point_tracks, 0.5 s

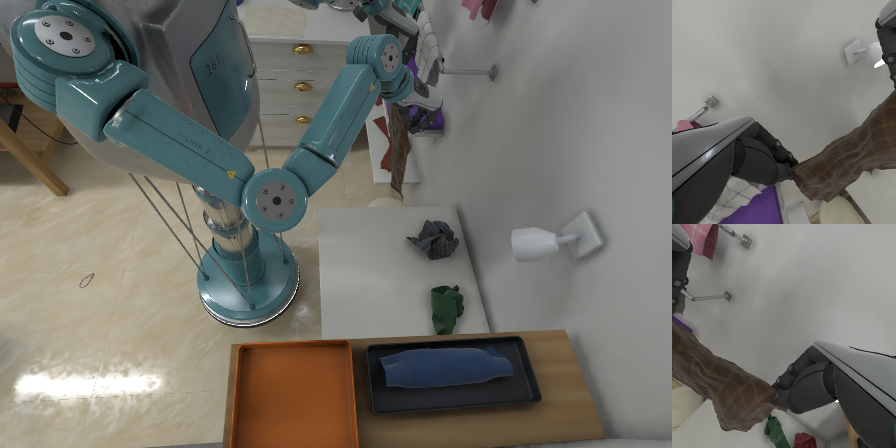R 165 -212 746, 1 38 93, 100 -6 2, 0, tips 15 39 125, 21 48 125, 5 46 125. L 152 -389 849, 3 62 79, -100 7 -2, 0, tips 13 -42 125, 23 -48 125, 5 -50 125. Base. Camera 1079, 8 -51 -86
0: (425.3, 81.8, 0.635)
1: (407.6, 124.2, 0.746)
2: (416.9, 123.7, 0.747)
3: (0.015, 0.039, 0.125)
4: (0.021, 0.048, 0.125)
5: (0.005, 0.046, 0.125)
10: (403.8, 9.2, 0.755)
11: (393.3, 63.6, 0.849)
12: (401.5, 63.1, 0.850)
13: (0.013, -0.042, 0.125)
14: (0.023, -0.048, 0.125)
15: (0.005, -0.050, 0.125)
base: (0.000, 0.000, 0.000)

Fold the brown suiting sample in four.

0: (426.1, 82.8, 0.635)
1: (408.2, 125.1, 0.746)
2: (417.5, 124.6, 0.747)
3: (0.017, 0.058, 0.118)
4: (0.019, 0.036, 0.120)
5: (0.005, 0.040, 0.122)
10: (404.5, 9.9, 0.754)
11: (393.9, 64.2, 0.849)
12: (402.0, 63.7, 0.849)
13: (0.017, -0.061, 0.118)
14: (0.019, -0.036, 0.120)
15: (0.005, -0.044, 0.122)
